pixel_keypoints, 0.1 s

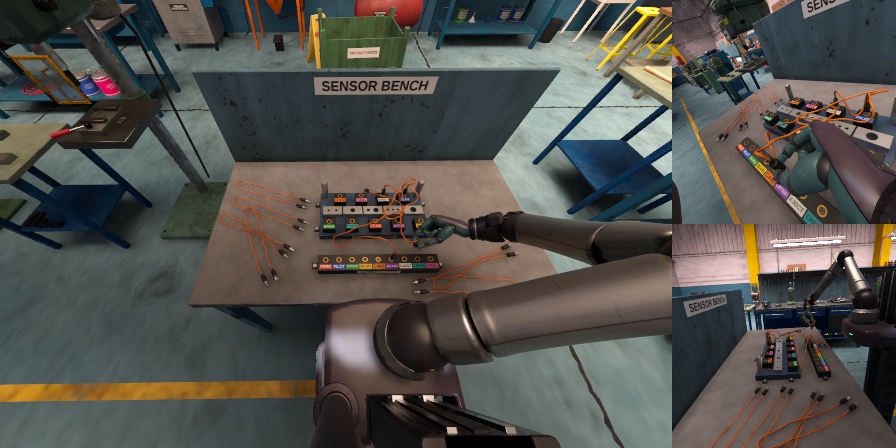R 247 54 667, -72 64 27, -46 -73 51, 1, tips 14 36 125, 17 60 126, 6 45 63, -10 43 56, -22 42 51. Base. Head 0 57. Camera 763, 0 -54 -84

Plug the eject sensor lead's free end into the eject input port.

R608510592578547567575543559t502515495i502484494m500500500r500500500l500500500 B500500500
